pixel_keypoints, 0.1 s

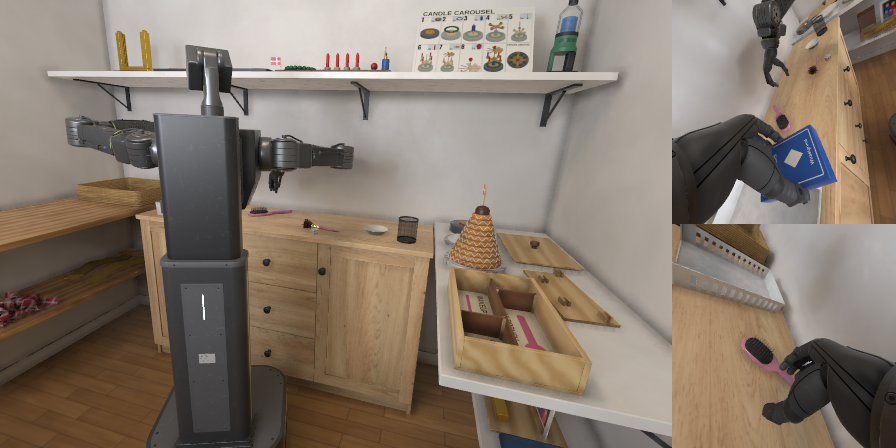R -292 -161 1582, -5 97 26, -48 -25 84, 48, tips 13 11 105, 18 70 106, 3 73 105, -10 71 102, -23 73 92. L -643 -221 1472, -4 96 27, -89 9 -44, 43, tips 13 -2 105, 13 -78 106, 5 -37 53, -8 -36 47, -18 -35 43. Base. Camera 422, 4 -96 -27

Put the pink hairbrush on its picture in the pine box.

R439418550440455556437453544t501519497i500489499m500493499r500498500l500499500 L351382500348424502359423497t500486501i501513501m500500500r500501500l500500500 B500500500
